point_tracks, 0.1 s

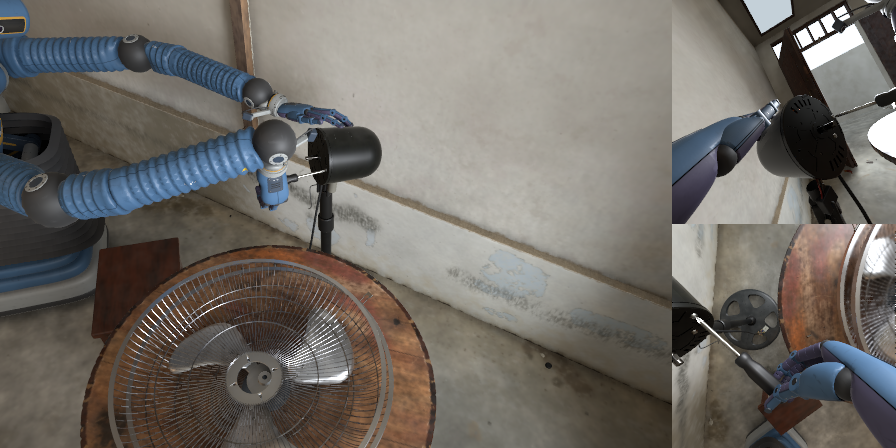R -167 -102 1136, -37 -16 91, 18 95 24, 20, tips 14 28 144, 25 63 143, 7 63 144, -10 53 137. L -58 -211 1304, 45 88 14, -78 31 55, 19, tips 62 -120 84, 33 -153 119, -16 -154 126, -23 -143 126. Camera 1616, 5 -68 -73
0: (279.1, 185.0, 1.026)
1: (264.2, 172.7, 1.131)
2: (267.7, 188.9, 1.141)
3: (0.014, 0.028, 0.144)
4: (0.025, 0.063, 0.143)
5: (0.007, 0.063, 0.144)
6: (-0.010, 0.053, 0.137)
10: (294.1, 107.4, 1.287)
11: (309.1, 149.8, 1.314)
12: (319.5, 144.2, 1.293)
13: (0.062, -0.120, 0.084)
14: (0.033, -0.153, 0.119)
15: (-0.016, -0.154, 0.126)
16: (-0.023, -0.143, 0.126)

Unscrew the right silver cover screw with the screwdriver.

0: (280.6, 185.1, 1.028)
1: (266.2, 175.9, 1.135)
2: (268.4, 185.8, 1.140)
3: (0.017, 0.054, 0.141)
4: (0.021, 0.042, 0.135)
5: (0.005, 0.051, 0.138)
6: (-0.009, 0.052, 0.137)
10: (294.0, 112.8, 1.290)
11: (308.1, 154.9, 1.317)
12: (314.8, 152.1, 1.305)
13: (0.062, -0.121, 0.084)
14: (0.030, -0.129, 0.135)
15: (-0.021, -0.141, 0.133)
16: (-0.016, -0.131, 0.133)
